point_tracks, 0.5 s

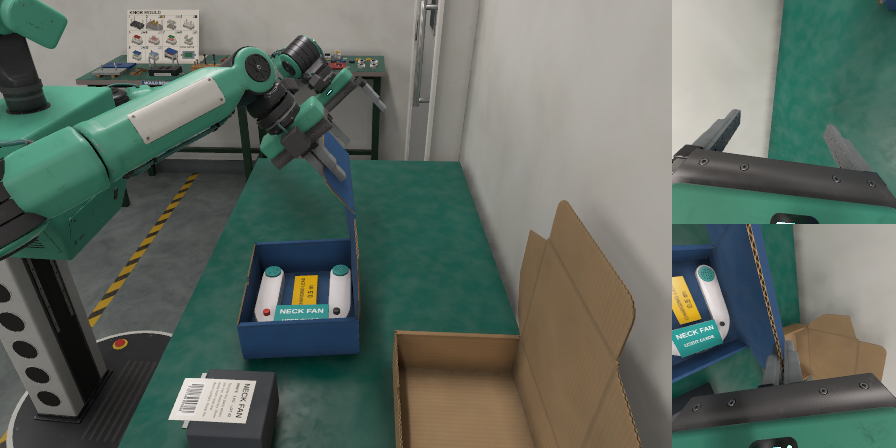R 0 -80 799, 64 65 41, 77 -55 -33, 2. L 64 -240 1158, 70 68 24, -69 55 46, 109. Base. Camera 687, -1 -85 -53
0: (285.0, 120.7, 0.750)
1: (329.8, 178.4, 0.803)
2: (340.3, 170.5, 0.795)
10: (326.4, 84.4, 1.129)
11: (342.8, 139.2, 1.188)
12: (381.9, 103.8, 1.128)
base: (0.000, 0.000, 0.000)

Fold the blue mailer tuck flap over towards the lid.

0: (276.5, 105.4, 0.814)
1: (319.3, 160.0, 0.863)
2: (328.0, 153.3, 0.855)
10: (326.3, 84.3, 1.129)
11: (342.7, 139.1, 1.188)
12: (381.8, 103.8, 1.128)
